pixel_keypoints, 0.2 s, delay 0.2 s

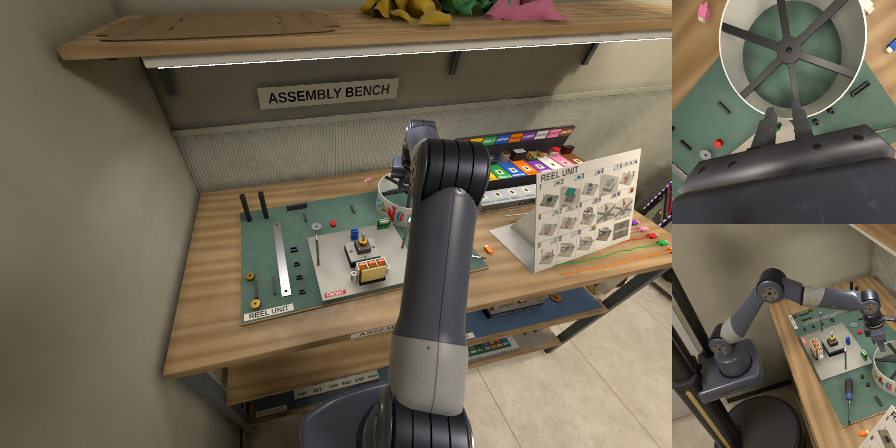R 225 -113 886, 4 51 86, 98 12 -12, 23. Base. Camera 688, 0 -72 -70

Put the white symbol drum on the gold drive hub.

R581405555568442550581445547 B500500500
